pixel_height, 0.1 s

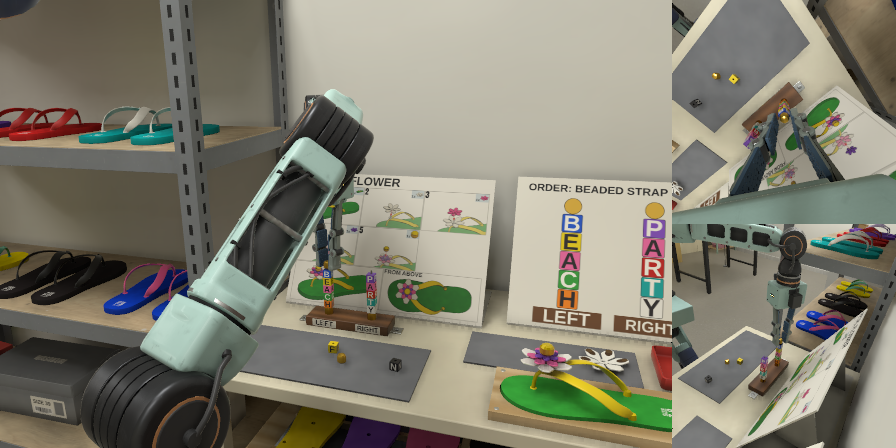R -25 368 1062, 0 100 0, -69 0 72, 23. Base. Camera 502, -1 27 96, 100 3 0

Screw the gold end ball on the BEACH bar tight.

R327256135500500500486
